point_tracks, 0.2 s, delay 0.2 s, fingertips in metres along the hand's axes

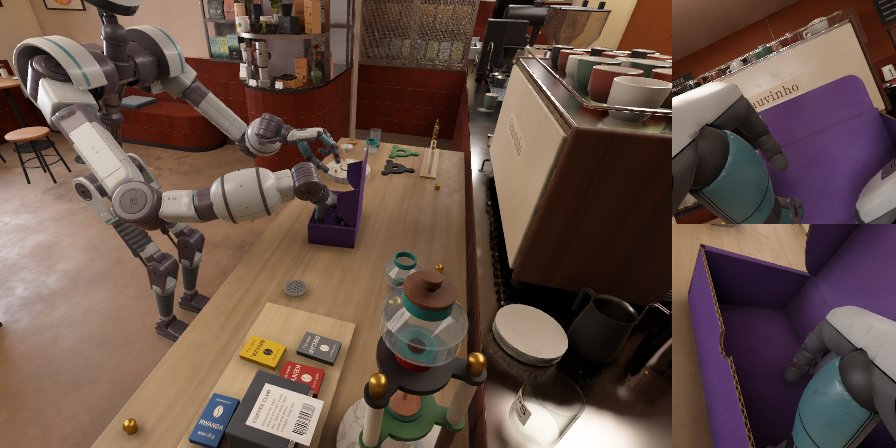R -8 13 1164, 0 82 57, 77 -36 52, 52, tips 22 7 152, 22 103 154, 9 54 91. L -19 -203 1151, 60 79 13, -74 48 47, 17, tips 21 -32 153, 22 -85 155, 8 -54 93. Base. Camera 693, 1 -82 -57
0: (332.6, 195.9, 1.096)
1: (324.3, 230.7, 1.145)
2: (340.8, 223.0, 1.183)
3 thumb: (0.022, 0.007, 0.152)
4 index: (0.022, 0.103, 0.154)
5 middle: (0.009, 0.054, 0.091)
10: (307.4, 132.7, 1.135)
11: (325.3, 165.4, 1.160)
12: (333.4, 159.1, 1.142)
13 thumb: (0.021, -0.032, 0.153)
14 index: (0.022, -0.085, 0.155)
15 middle: (0.008, -0.054, 0.093)
base: (0.000, 0.000, 0.000)

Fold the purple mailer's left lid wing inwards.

0: (332.5, 204.0, 1.110)
1: (324.6, 237.8, 1.160)
2: (340.0, 230.4, 1.196)
3 thumb: (0.021, 0.011, 0.153)
4 index: (0.022, 0.105, 0.154)
10: (302.9, 119.7, 1.051)
11: (326.4, 151.3, 1.099)
12: (333.7, 145.5, 1.074)
13 thumb: (0.021, -0.033, 0.153)
14 index: (0.022, -0.084, 0.155)
